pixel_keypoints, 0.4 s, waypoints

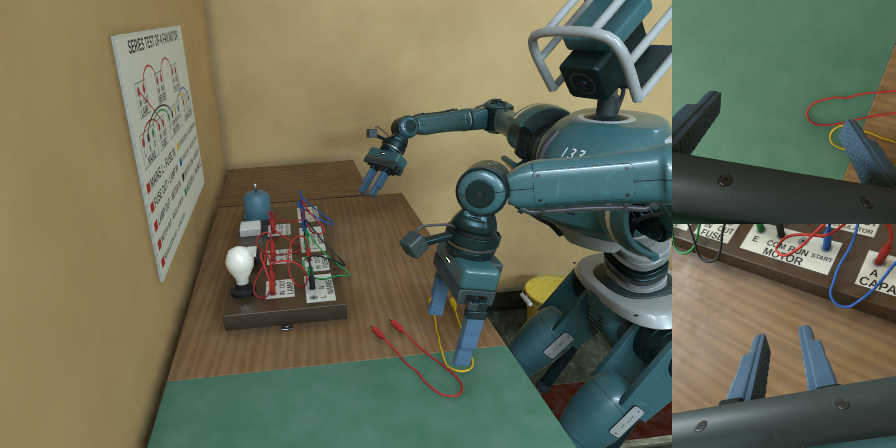R 89 -91 1436, -50 86 -14, -66 -27 70, 28. L 156 147 727, -14 92 37, -10 -38 92, 110. Base. Camera 595, -5 -92 -38

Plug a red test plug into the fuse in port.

R591393554578447555566441554 L630540500 B500500500
